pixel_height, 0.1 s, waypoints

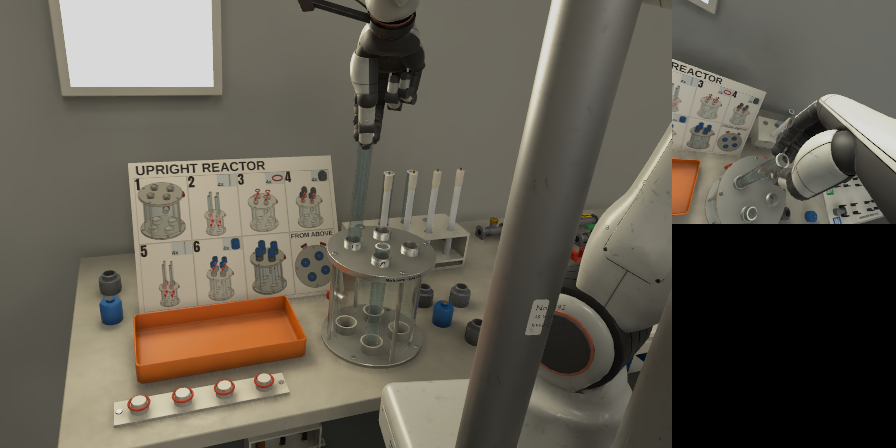R 67 244 882, 0 100 0, 12 0 99, 14, tips 21 49 176, 34 84 177, 8 84 178, -14 61 79, -31 59 72. Base. Camera 642, 3 42 91, 100 -7 0

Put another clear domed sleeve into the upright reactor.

R364141385500500500486t503526490i497487495m500487494r499500501l501500501 B500500500
